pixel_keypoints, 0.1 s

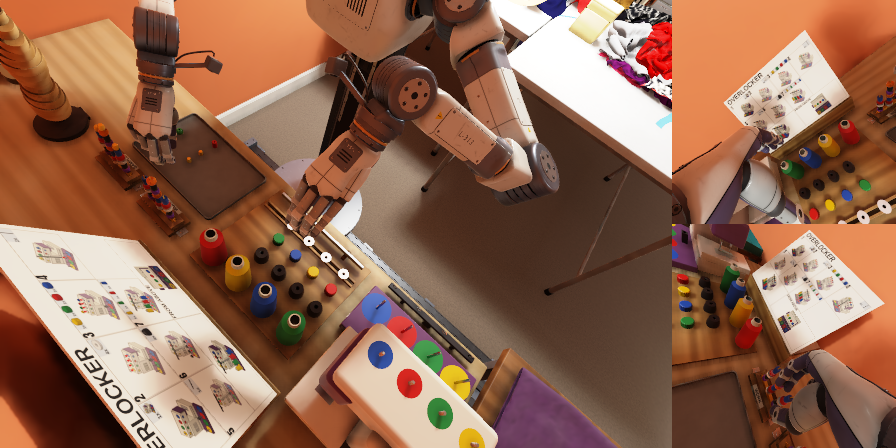R -354 -156 729, -22 49 84, -4 86 -51, 25, tips 15 27 125, 24 67 126, 6 67 126, -10 40 66, -22 39 60. L -31 -39 578, -22 48 85, 65 -57 50, 96, tips 15 12 123, 21 -106 124, 4 -106 125, -13 -107 122, -28 -104 102. Base. Camera 1550, 22 -48 -85

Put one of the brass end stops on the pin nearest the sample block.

R330317575344367566338392564t500500500i500501500m500500500r500500500l500500500 L496394500503437500456493500 B500500500
